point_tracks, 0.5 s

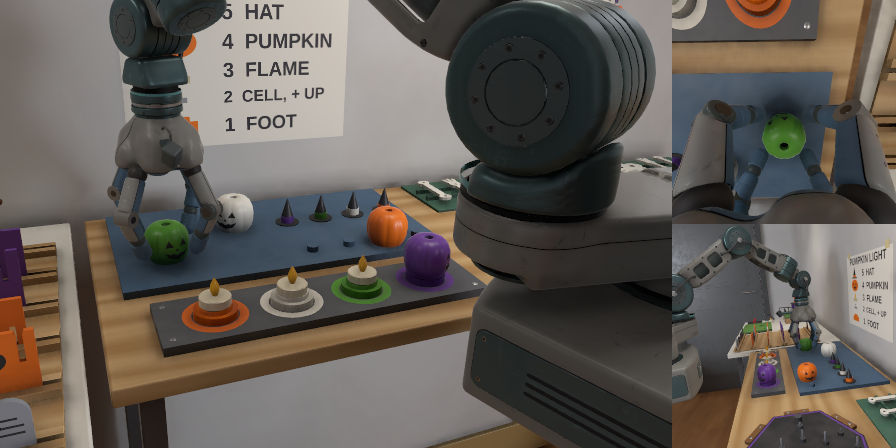R -221 13 815, -4 92 38, -92 -18 34, 72, tips 0 -45 157, 46 0 157, 0 46 158, -46 0 158. Camera 377, 4 -92 -38
0: (159.0, 143.7, 0.769)
1: (195.3, 239.8, 0.799)
2: (136.4, 226.7, 0.831)
3: (0.000, -0.045, 0.157)
4: (0.046, 0.000, 0.157)
5: (0.000, 0.046, 0.158)
6: (-0.046, 0.000, 0.158)

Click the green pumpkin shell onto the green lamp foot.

0: (158.9, 143.6, 0.769)
1: (184.3, 237.3, 0.805)
2: (146.5, 228.9, 0.825)
3: (0.000, -0.035, 0.157)
4: (0.035, 0.000, 0.157)
5: (0.000, 0.037, 0.157)
6: (-0.032, 0.000, 0.158)
